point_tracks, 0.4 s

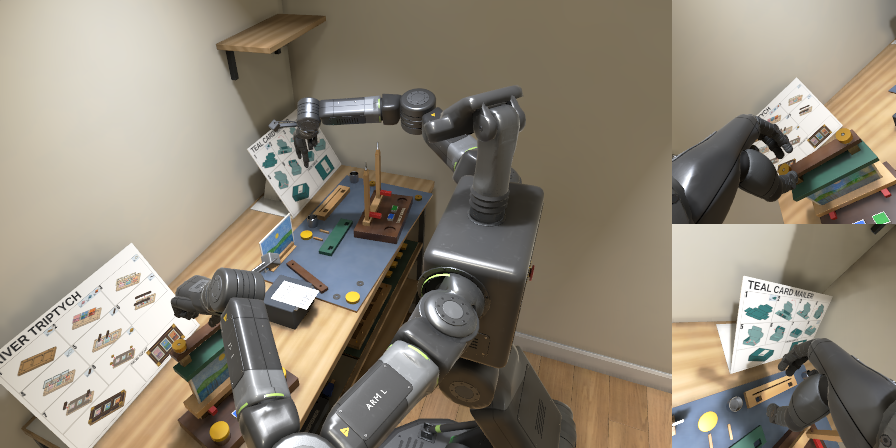R -104 -210 1543, 7 80 59, -26 -56 79, 48, tips 15 16 124, 23 79 125, 6 78 125, -10 40 66, -21 39 59. L -257 179 939, -14 69 71, 78 52 -35, 24, tips 15 -27 124, 24 -66 125, 6 -66 125, -10 -41 66, -22 -40 59. Base. Camera 1860, -7 -80 -59
0: (298.6, 123.7, 1.472)
1: (305.2, 162.9, 1.517)
2: (300.8, 153.4, 1.570)
3: (0.015, 0.016, 0.124)
4: (0.023, 0.079, 0.125)
5: (0.006, 0.078, 0.125)
6: (-0.010, 0.040, 0.066)
7: (-0.021, 0.039, 0.059)
10: (200.9, 276.9, 0.854)
11: (212.0, 320.9, 0.931)
12: (196.6, 307.8, 0.947)
13: (0.015, -0.027, 0.124)
14: (0.024, -0.066, 0.125)
15: (0.006, -0.066, 0.125)
16: (-0.010, -0.041, 0.066)
17: (-0.022, -0.040, 0.059)
base: (0.000, 0.000, 0.000)

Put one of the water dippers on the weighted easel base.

0: (302.8, 158.9, 1.545)
1: (308.9, 195.3, 1.589)
2: (304.5, 185.2, 1.643)
3: (0.015, 0.016, 0.125)
10: (200.9, 276.7, 0.854)
11: (212.0, 320.7, 0.932)
12: (196.7, 307.6, 0.947)
16: (-0.010, -0.041, 0.067)
17: (-0.021, -0.040, 0.059)
